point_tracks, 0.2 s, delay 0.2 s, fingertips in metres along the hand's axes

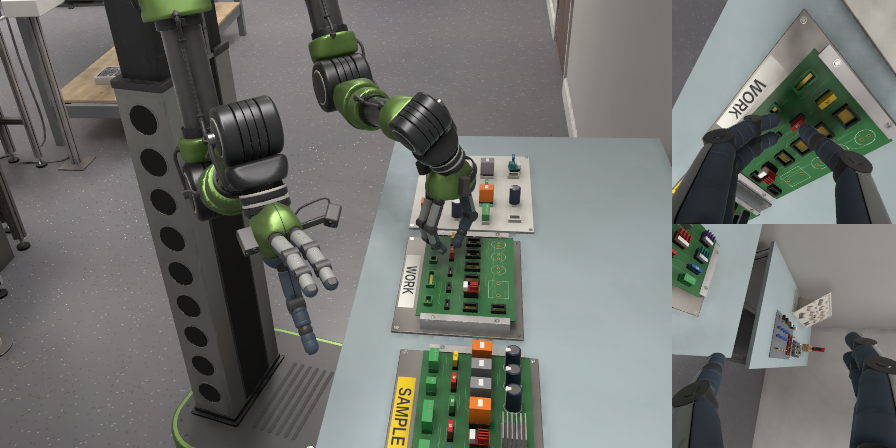R -26 101 823, 40 77 -49, 9 -57 -82, 126, tips 0 -75 146, 12 74 147, -12 74 147. L 190 29 1264, -1 89 45, 88 -20 43, 22, tips 0 26 149, 12 -14 146, -12 -14 146. Base. Camera 787, -8 -84 -54
0: (274.7, 229.8, 0.883)
1: (308.5, 340.8, 0.883)
2: (316.9, 280.0, 0.764)
3 thumb: (0.000, -0.075, 0.146)
4 index: (0.012, 0.074, 0.147)
5 middle: (-0.012, 0.074, 0.147)
10: (450.5, 176.1, 1.210)
11: (454.5, 237.3, 1.273)
12: (434.6, 242.5, 1.255)
13 thumb: (0.000, 0.026, 0.149)
14 index: (0.012, -0.014, 0.146)
15 middle: (-0.012, -0.014, 0.146)
base: (0.000, 0.000, 0.000)

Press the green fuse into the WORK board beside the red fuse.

0: (274.4, 229.3, 0.883)
1: (308.2, 340.3, 0.883)
2: (316.5, 279.4, 0.764)
10: (449.3, 173.0, 1.206)
11: (451.2, 235.2, 1.267)
12: (435.4, 239.2, 1.253)
13 thumb: (0.000, 0.016, 0.145)
15 middle: (-0.012, -0.014, 0.147)
